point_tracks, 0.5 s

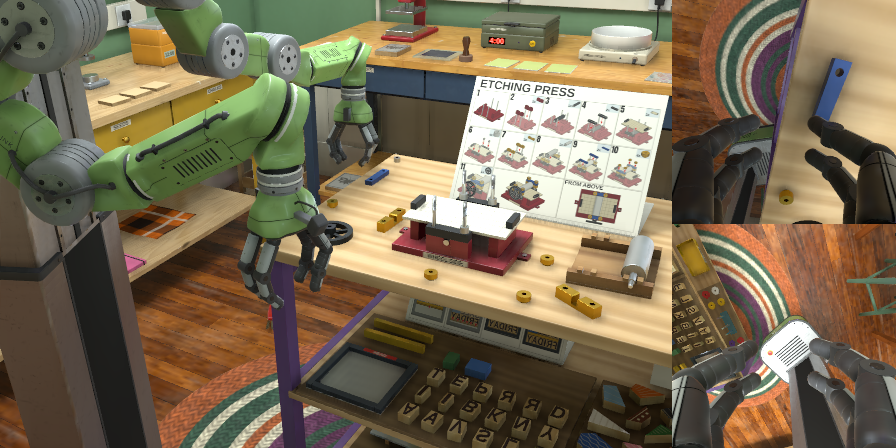R -66 87 1023, 4 90 43, -77 30 -56, 48, tips 18 -32 146, 18 32 147, -18 32 146, -18 -32 147. L 42 -165 1845, 0 94 35, 93 13 -35, 44, tips 19 30 146, 18 -31 146, -18 -30 146, -18 30 146. Base. Camera 715, -4 -90 -43
0: (281.4, 206.6, 0.971)
1: (306.9, 277.0, 1.042)
2: (267.6, 294.1, 1.004)
3: (0.018, -0.032, 0.146)
4: (0.018, 0.032, 0.147)
5: (-0.018, 0.032, 0.146)
6: (-0.018, -0.032, 0.147)
10: (352.0, 109.7, 1.803)
11: (363.8, 158.5, 1.834)
12: (339.9, 156.0, 1.856)
13: (0.019, 0.030, 0.146)
14: (0.018, -0.031, 0.146)
15: (-0.018, -0.030, 0.146)
16: (-0.018, 0.030, 0.146)
base: (0.000, 0.000, 0.000)

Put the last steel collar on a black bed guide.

0: (281.9, 206.8, 0.971)
1: (307.4, 277.1, 1.042)
2: (267.9, 294.3, 1.003)
10: (352.4, 109.8, 1.804)
11: (364.1, 158.5, 1.834)
12: (340.2, 156.1, 1.857)
base: (-0.098, 0.062, -0.125)
